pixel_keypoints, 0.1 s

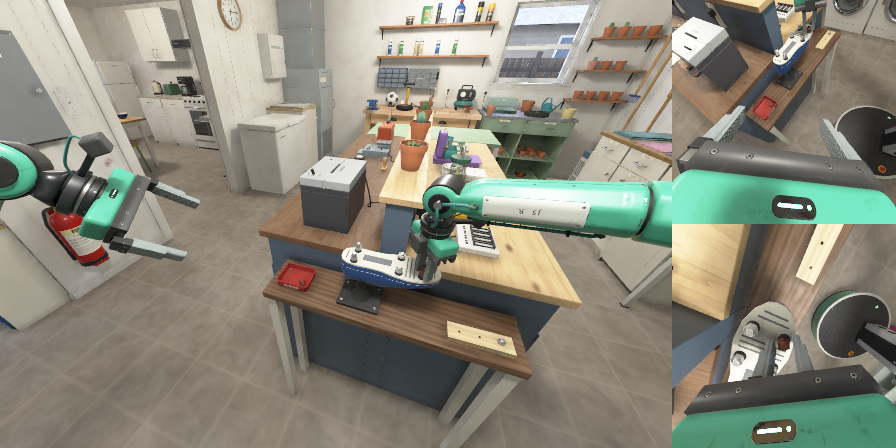R 218 117 593, 0 83 56, 26 54 -80, 25. L -275 5 435, 68 35 64, 16 78 -60, 110. Base. Camera 618, 0 -83 -55

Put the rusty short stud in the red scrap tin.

R597510500582559501590578499 L263461500 B500500500
